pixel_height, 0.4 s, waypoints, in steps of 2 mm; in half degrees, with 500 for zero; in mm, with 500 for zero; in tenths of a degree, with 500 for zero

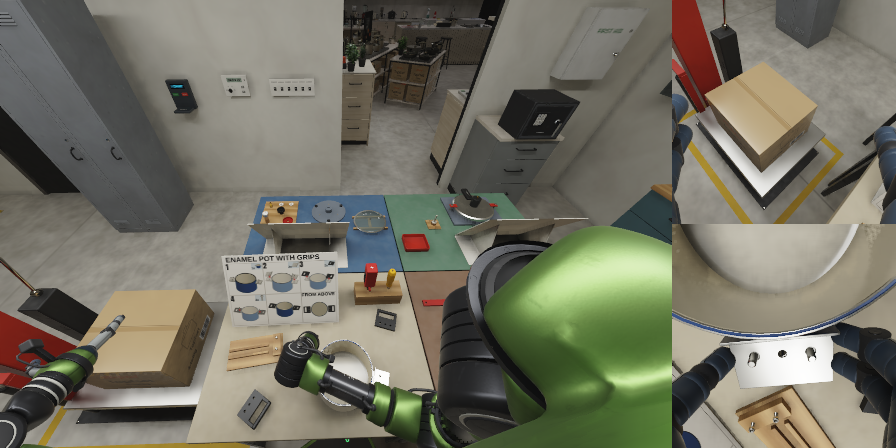R -84 867 237, -1 100 -1, -26 -1 -96, 67, tips 0 -43 145, 12 41 146, -12 41 146. L -580 582 197, -59 53 61, 71 0 70, 126, tips 0 75 145, 12 -74 147, -12 -74 147. Base. Camera 1848, 0 71 71, 100 0 0

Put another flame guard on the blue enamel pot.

R309360490500501500507t500496500i500504500m500504500 L080342633 B500500500
